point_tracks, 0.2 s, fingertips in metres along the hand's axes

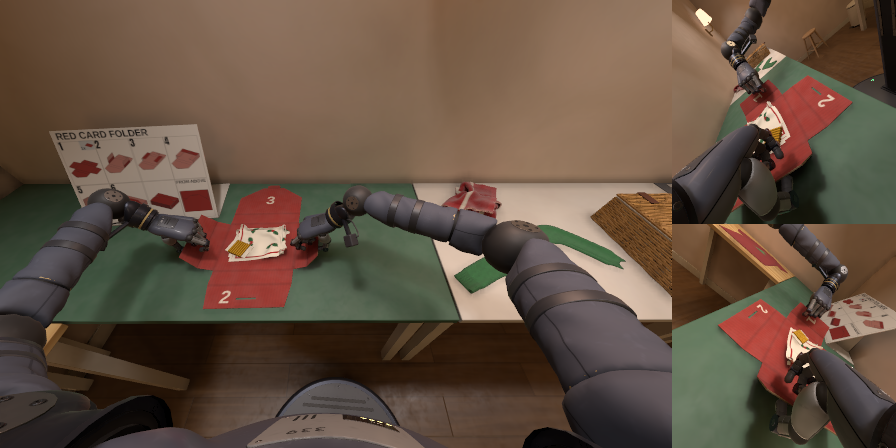R -74 78 659, -12 66 74, -99 -7 -10, 13, tips 17 27 107, 18 67 107, 6 44 74, -10 40 66, -21 39 60. L -404 81 655, 13 65 75, -99 10 8, 14, tips 18 -26 107, 18 -67 108, 6 -44 74, -10 -40 66, -21 -39 59. Base. Camera 581, 0 -66 -75
0: (311.6, 222.4, 0.570)
1: (315.5, 249.8, 0.660)
2: (304.1, 249.1, 0.657)
3 thumb: (0.017, 0.027, 0.107)
4 index: (0.018, 0.067, 0.107)
5 middle: (0.006, 0.044, 0.074)
6 ring: (-0.010, 0.040, 0.066)
7 little: (-0.021, 0.039, 0.060)
10: (169.1, 224.1, 0.566)
11: (191.5, 251.3, 0.657)
12: (202.4, 250.3, 0.654)
13 thumb: (0.018, -0.026, 0.107)
14 index: (0.018, -0.067, 0.108)
15 middle: (0.006, -0.044, 0.074)
16 ring: (-0.010, -0.040, 0.066)
17 little: (-0.021, -0.039, 0.059)
base: (0.000, 0.000, 0.000)

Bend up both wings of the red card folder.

0: (313.9, 223.5, 0.573)
1: (317.5, 250.5, 0.664)
2: (306.3, 249.9, 0.660)
3 thumb: (0.017, 0.028, 0.106)
6 ring: (-0.010, 0.040, 0.067)
10: (168.1, 225.1, 0.569)
11: (190.6, 252.0, 0.660)
12: (201.2, 251.1, 0.657)
13 thumb: (0.018, -0.027, 0.107)
15 middle: (0.006, -0.044, 0.075)
16 ring: (-0.010, -0.040, 0.067)
